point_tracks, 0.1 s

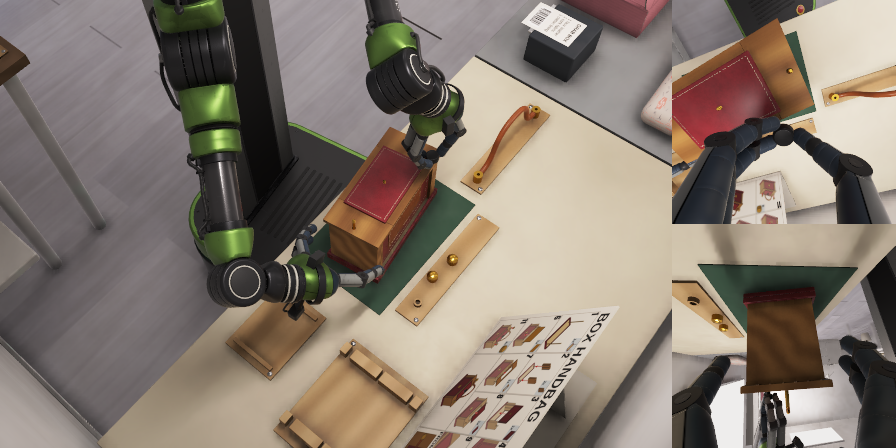R 11 50 1294, 45 -31 84, -85 -44 29, 120, tips 0 -69 145, 12 68 146, -12 68 146. L 166 -121 1293, 5 51 86, 90 -40 19, 14, tips 0 18 145, 12 -13 147, -12 -14 146. Base. Camera 2039, -4 -50 -86
0: (307.9, 278.2, 1.194)
1: (376.7, 270.9, 1.274)
2: (307.2, 234.1, 1.315)
3: (0.000, -0.069, 0.145)
4: (0.012, 0.068, 0.146)
5: (-0.012, 0.068, 0.146)
10: (436.3, 108.3, 1.190)
11: (440.1, 149.0, 1.296)
12: (422.7, 156.6, 1.290)
13: (0.000, 0.018, 0.145)
14: (0.012, -0.013, 0.147)
15: (-0.012, -0.014, 0.146)
base: (0.000, 0.000, 0.000)

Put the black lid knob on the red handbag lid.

0: (308.3, 278.4, 1.193)
1: (377.0, 271.0, 1.273)
2: (307.6, 234.4, 1.314)
3: (0.000, -0.068, 0.145)
5: (-0.012, 0.068, 0.147)
10: (399.2, 122.0, 1.184)
11: (401.0, 162.1, 1.291)
12: (392.4, 168.6, 1.285)
13: (0.000, 0.010, 0.142)
14: (0.012, -0.008, 0.144)
15: (-0.012, -0.005, 0.143)
